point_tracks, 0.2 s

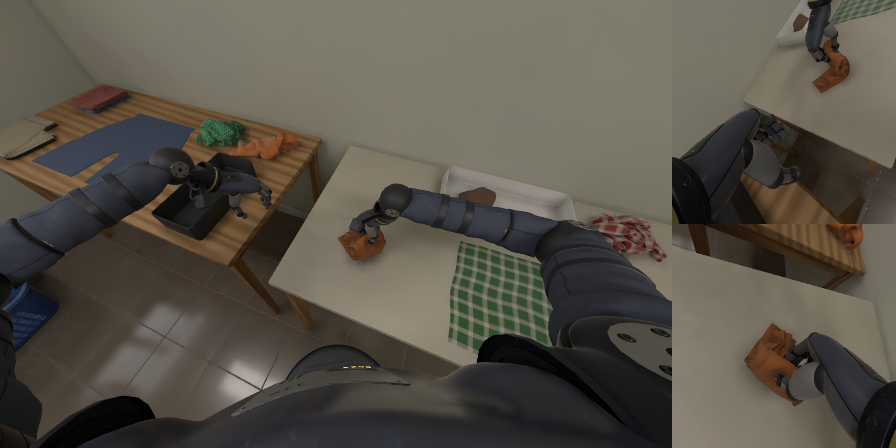R 103 54 685, 18 76 62, -50 -47 73, 5, tips 17 41 123, 18 62 125, 4 60 125, -13 57 122, -28 57 109. L -227 -40 628, 0 58 82, -82 47 -33, 50, tips 15 -14 125, 21 -79 125, 4 -79 125, -13 -80 122, -27 -82 109. Base. Head -8 55. Camera 1467, 0 -57 -82
0: (364.6, 209.3, 0.611)
1: (371.1, 242.9, 0.676)
2: (366.1, 238.6, 0.694)
3: (0.017, 0.041, 0.123)
4: (0.018, 0.062, 0.125)
5: (0.004, 0.060, 0.125)
6: (-0.013, 0.057, 0.122)
7: (-0.028, 0.057, 0.109)
10: (239.1, 176.7, 0.530)
11: (242.3, 214.2, 0.617)
12: (265.7, 203.1, 0.640)
13: (0.015, -0.014, 0.125)
14: (0.021, -0.079, 0.125)
15: (0.004, -0.079, 0.125)
16: (-0.013, -0.080, 0.122)
17: (-0.027, -0.082, 0.109)
base: (0.000, 0.000, 0.000)
head: (-0.139, 0.960)

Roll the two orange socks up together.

0: (358.4, 205.5, 0.626)
1: (368.2, 239.9, 0.682)
2: (364.1, 237.3, 0.698)
3: (0.020, 0.074, 0.104)
4: (0.020, 0.039, 0.116)
5: (0.005, 0.050, 0.121)
6: (-0.013, 0.055, 0.121)
7: (-0.028, 0.058, 0.109)
10: (239.1, 176.7, 0.530)
11: (242.3, 214.3, 0.617)
12: (265.7, 203.1, 0.640)
14: (0.021, -0.080, 0.125)
15: (0.004, -0.080, 0.125)
